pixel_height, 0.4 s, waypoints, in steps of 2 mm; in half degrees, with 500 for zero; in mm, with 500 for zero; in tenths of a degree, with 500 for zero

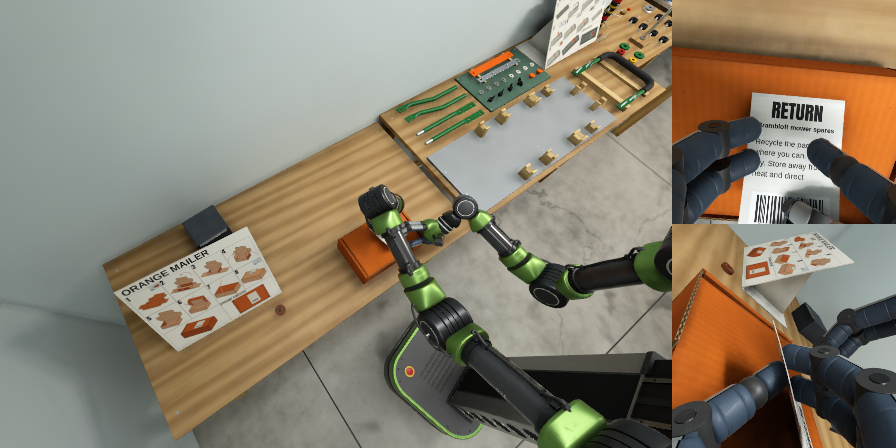R 247 937 371, -98 12 -18, -20 -82 54, 0, tips 0 -4 144, 12 6 145, -12 8 145. L 199 929 419, 0 100 0, 83 0 55, 29, tips 0 24 145, 12 -23 147, -12 -23 146. Base. Camera 1885, 4 91 41, 100 -5 0

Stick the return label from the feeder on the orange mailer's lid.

R396239470476499483501t500520488i500478487m500478488 L382227461500500500500i500500500m500500500 B500500500
